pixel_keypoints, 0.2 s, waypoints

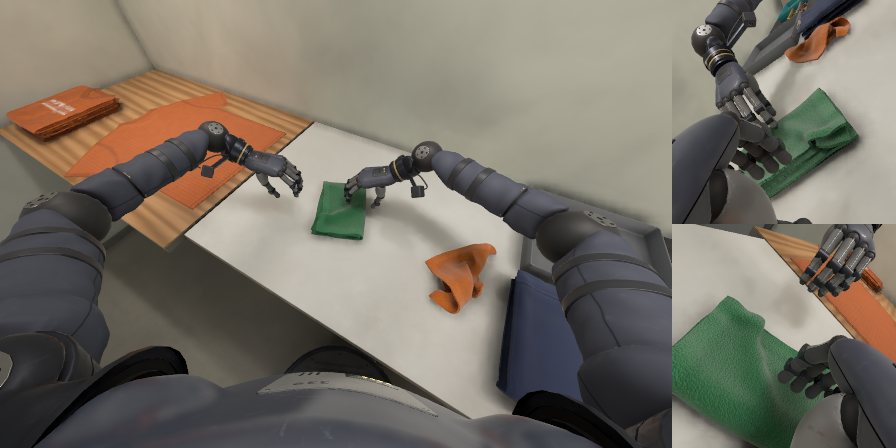R 79 -67 685, -20 55 81, -97 -22 -9, 61, tips 15 9 124, 21 85 125, 4 85 125, -13 86 122, -27 87 109. L -145 -90 651, 30 60 74, -94 4 35, 50, tips 15 -14 125, 21 -79 126, 4 -80 126, -12 -80 122, -28 -82 110. Base. Head 6 54. Camera 563, 0 -58 -81

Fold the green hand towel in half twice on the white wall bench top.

R537431525538478522510468521t500500500i500500500r500500500l500501500 L427403499440454497459451502t500500500i500500500m500500500r500500500 B500500500
